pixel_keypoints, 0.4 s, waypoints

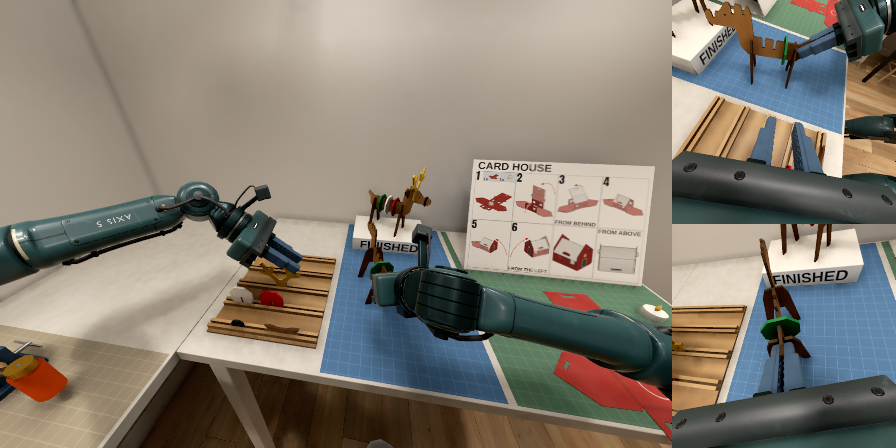R 107 117 463, -9 15 98, 99 -6 10, 3. L -87 79 467, 76 57 32, -2 51 -86, 21. Base. Camera 431, 0 -86 -52

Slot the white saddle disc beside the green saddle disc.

R576595499547584500555582498 L342519525388583494401559507 B500500500
